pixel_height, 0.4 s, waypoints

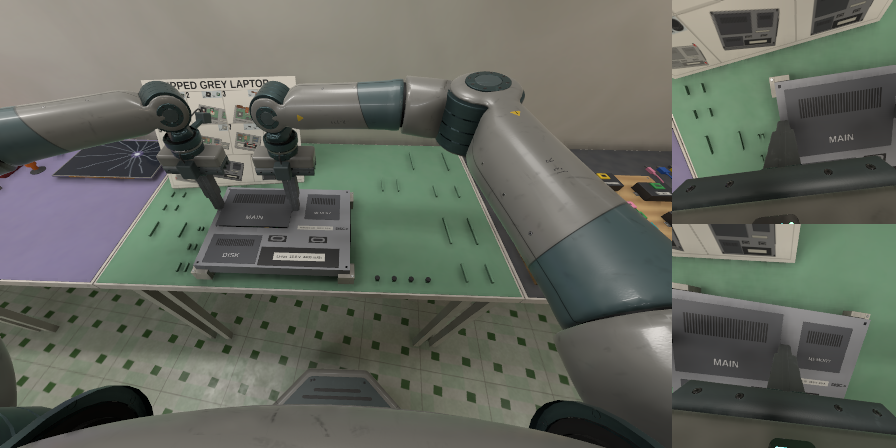R -107 476 442, 2 100 0, 100 -2 -3, 0. L -313 477 447, 0 100 0, 100 0 -3, 0. Base. Camera 545, 0 78 62, 100 0 0

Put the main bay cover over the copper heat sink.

R293205066501500502501 L220203065500501499500 B500500500
